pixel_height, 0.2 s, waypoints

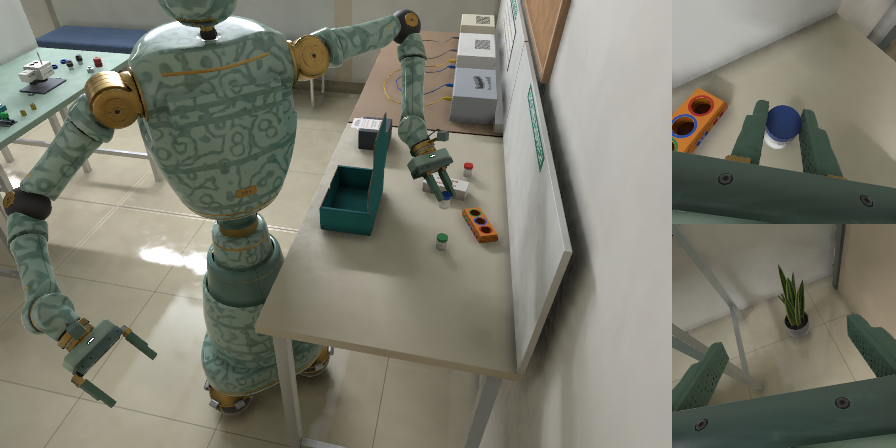R -436 864 572, 76 56 -34, -41 0 -91, 110. L 282 766 1059, 39 57 -73, -88 0 -47, 29. Base. Camera 919, -1 63 78, 100 2 0

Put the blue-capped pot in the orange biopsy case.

R130376055499499500500 L454187117502464502471 B500500500
